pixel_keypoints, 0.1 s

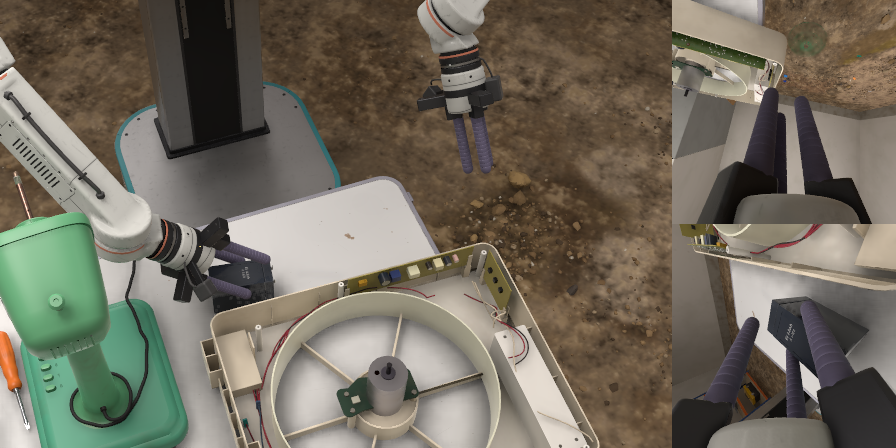R -140 76 1538, 71 29 64, -17 95 -25, 56. L 233 -96 1543, 23 94 26, 69 -34 64, 24. Camera 1353, 3 -60 -80

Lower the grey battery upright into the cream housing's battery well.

R352536498416539498408597499 L628302500
